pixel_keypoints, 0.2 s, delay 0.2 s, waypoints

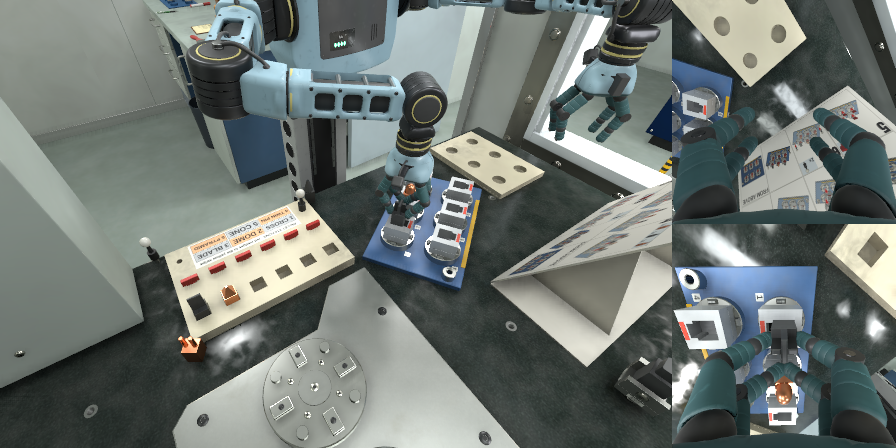R 136 -39 670, 1 70 71, -91 -28 29, 18, tips 19 -17 130, 19 17 131, -19 5 127, -19 -5 127. L 485 -188 659, 3 70 71, 99 6 -10, 60, tips 19 38 131, 19 -38 131, -19 -38 131, -19 38 131. Base. Camera 548, -2 -70 -71

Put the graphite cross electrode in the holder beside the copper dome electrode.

R573401511570477512559473506t500520491i500469484m500482490r500518490 L773266501762360500717358501t500500500i500500500m500500500r500500500 B500500500
